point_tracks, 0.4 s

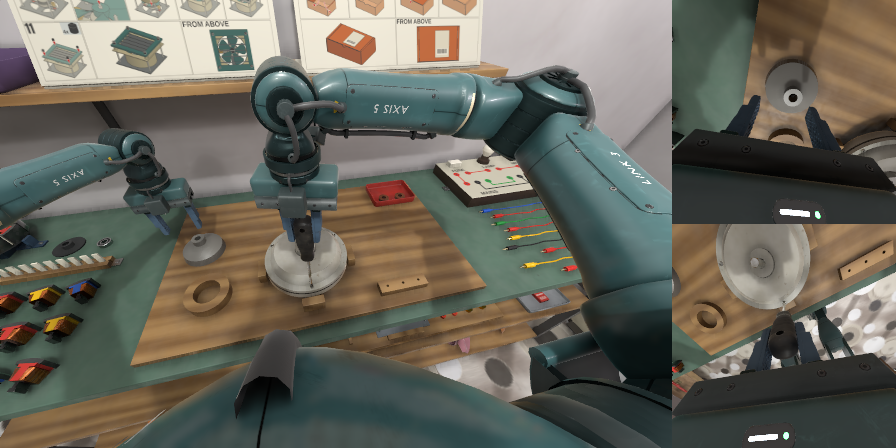R -53 16 378, 0 71 71, 100 3 -3, 31. L -388 5 564, 0 71 71, 95 -21 22, 64. Base. Camera 518, 0 -71 -70
0: (294.3, 170.5, 0.293)
1: (288.3, 232.0, 0.379)
2: (318.5, 233.0, 0.377)
10: (153.9, 185.6, 0.479)
11: (199.0, 221.5, 0.573)
12: (162.4, 228.6, 0.555)
base: (0.000, 0.000, 0.000)

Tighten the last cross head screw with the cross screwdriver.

0: (294.5, 171.5, 0.293)
1: (297.9, 226.7, 0.390)
2: (309.9, 241.6, 0.365)
10: (153.8, 185.6, 0.479)
11: (199.0, 221.5, 0.573)
12: (162.3, 228.6, 0.555)
